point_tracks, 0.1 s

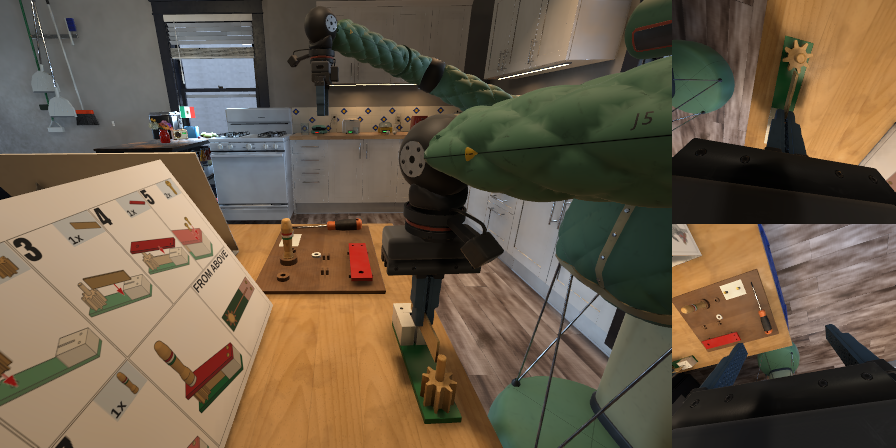R -37 -322 863, 1 94 34, 6 -34 94, 110. L 116 121 404, 1 94 34, -100 2 -3, 2. Camera 327, -1 -94 -34
0: (321.0, 63.4, 0.822)
1: (319.8, 110.3, 0.802)
2: (324.2, 110.5, 0.924)
10: (430.8, 230.0, 0.363)
11: (413.7, 313.7, 0.404)
12: (429.8, 313.2, 0.405)

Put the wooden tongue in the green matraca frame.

0: (321.1, 63.3, 0.822)
1: (319.9, 110.2, 0.802)
2: (324.3, 110.5, 0.924)
10: (430.7, 233.6, 0.364)
11: (414.3, 316.6, 0.405)
12: (429.0, 316.2, 0.406)
